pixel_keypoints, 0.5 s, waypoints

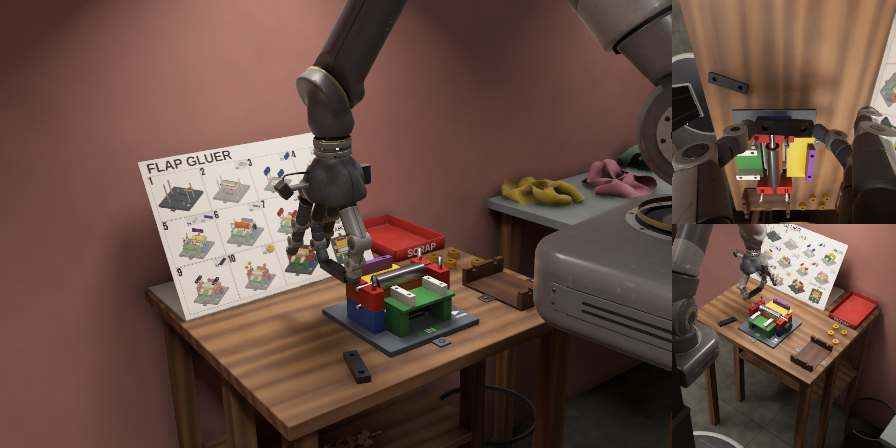R 2 60 1140, 4 95 32, -50 -26 82, 75, tips 0 -50 176, 30 104 173, 0 49 178, -30 100 174. Base. Camera 547, -4 -95 -32

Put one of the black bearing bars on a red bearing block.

R523434500540551506512530493t500509499i500504498m500487499r500499500 B500500500
